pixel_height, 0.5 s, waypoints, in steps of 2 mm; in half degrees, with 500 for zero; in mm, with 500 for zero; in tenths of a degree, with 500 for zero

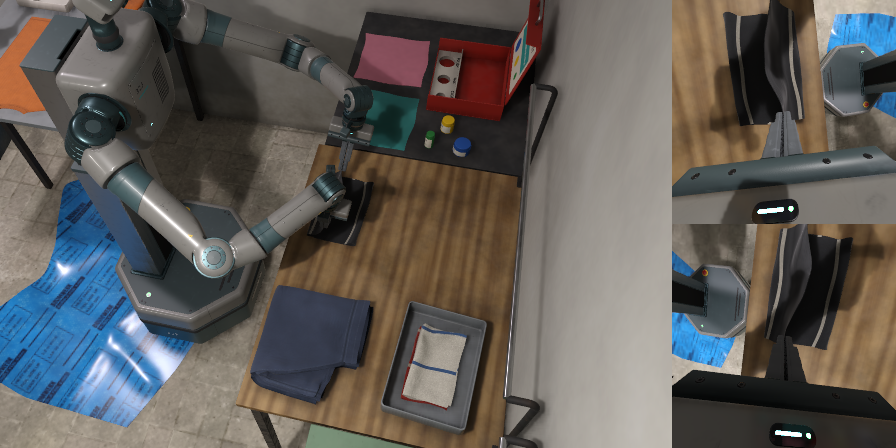R -70 1548 1008, -8 97 23, 97 14 -22, 2. L -13 1548 1221, -18 97 -17, -96 -14 22, 2. Base. Camera 2436, -2 84 54, 100 2 0

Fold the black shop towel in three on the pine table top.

R334229432501500507498 L353172432502500507498 B500500500
